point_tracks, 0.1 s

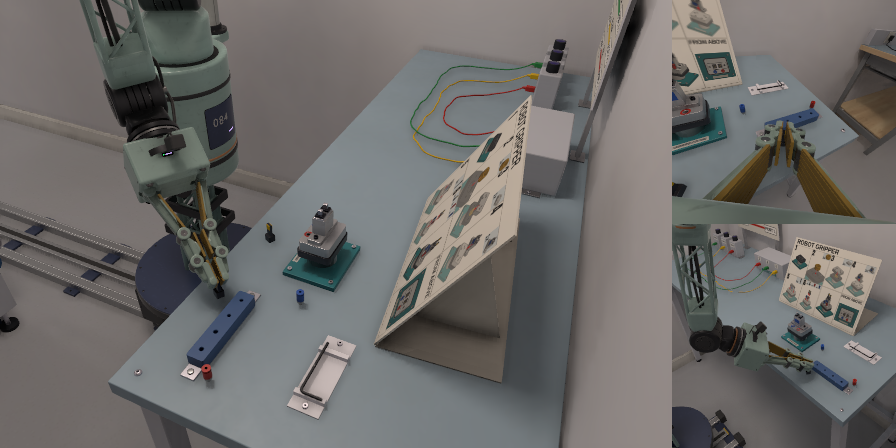R -196 78 822, 44 88 -18, -83 33 -45, 6. Camera 629, 2 -79 -61
0: (184.4, 206.4, 0.844)
1: (220.8, 268.3, 0.828)
2: (205.8, 274.2, 0.816)

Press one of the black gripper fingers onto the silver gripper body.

0: (192.4, 190.3, 0.831)
1: (231.6, 251.8, 0.819)
2: (220.4, 256.7, 0.809)
